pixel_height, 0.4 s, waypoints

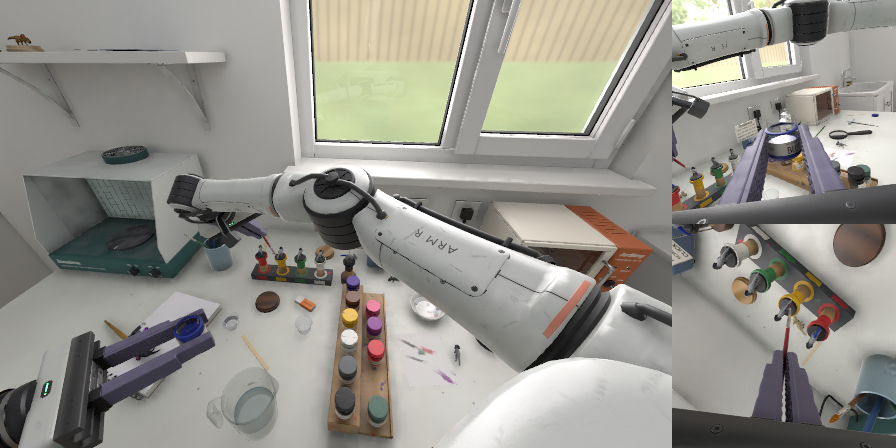R -210 404 555, 19 77 61, -88 41 -24, 5. L -197 330 213, 82 0 57, 57 0 -82, 36. Base. Head -35 34. Camera 582, 0 56 83, 100 0 0

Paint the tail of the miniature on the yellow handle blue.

R258234177500500500495 L199329252500500500465 B500500500
